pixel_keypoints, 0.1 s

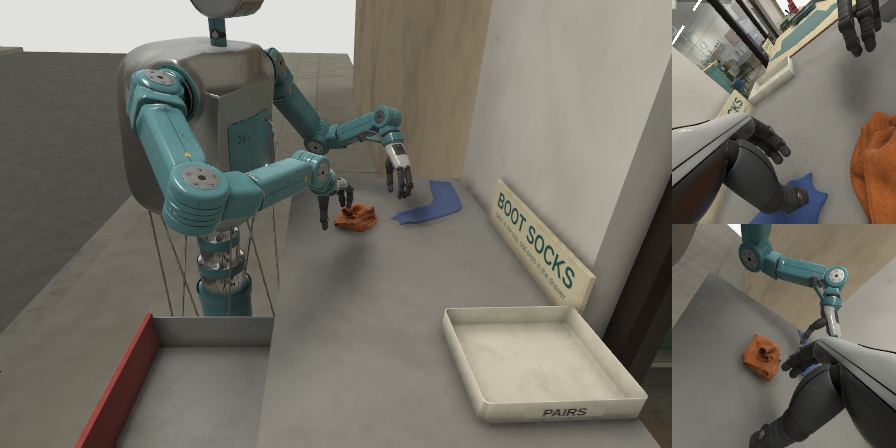R -2 -26 1090, 8 78 62, 50 -57 65, 85, tips 15 -3 124, 21 96 125, 4 97 125. L 177 -97 1257, -2 92 39, -40 -36 84, 45, tips 15 -17 125, 21 -77 125, 4 -77 125. Base. Camera 1401, 2 -88 -47

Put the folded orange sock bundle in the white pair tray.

R500413532495487534512457528t500500500i500500500m500500500 L576385521564438522581449524t500500500i500500500m500499500 B500500500
